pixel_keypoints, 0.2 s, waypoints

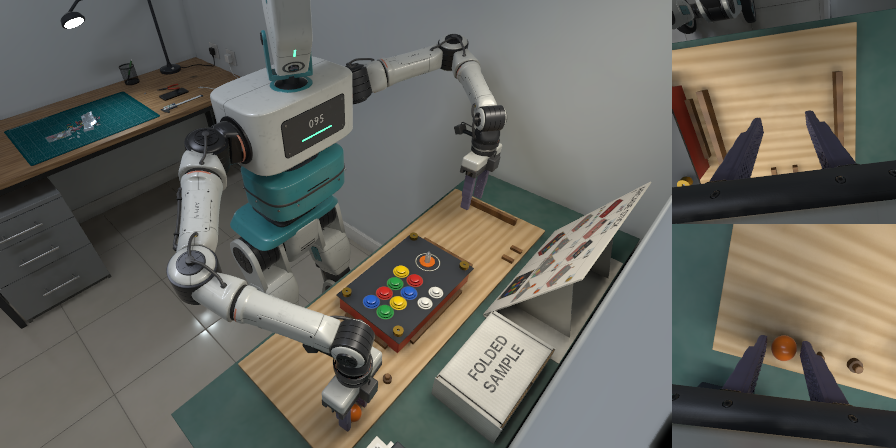R 35 386 837, 3 74 67, 60 -55 58, 48. L 399 -73 1195, 4 74 67, 70 -50 51, 60. Base. Camera 1681, -4 -74 -67

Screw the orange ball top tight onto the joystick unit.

R515737502506800502525760501 L642410500642451502625472498 B500500500
